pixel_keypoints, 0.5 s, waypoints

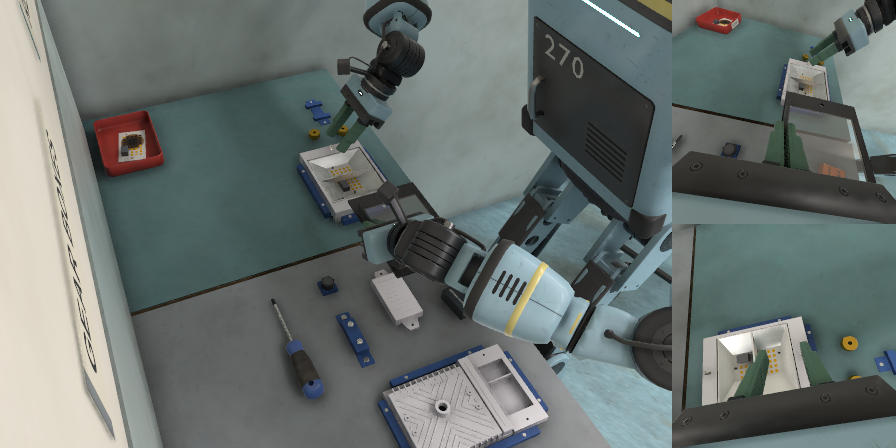R 4 -174 1266, -57 71 41, -40 -68 62, 44. L 61 5 1044, -35 -16 92, 91 -27 30, 3. Base. Camera 873, 2 -69 -72

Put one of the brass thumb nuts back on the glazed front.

R484261522485348548474324547 L515423631495412616486415619
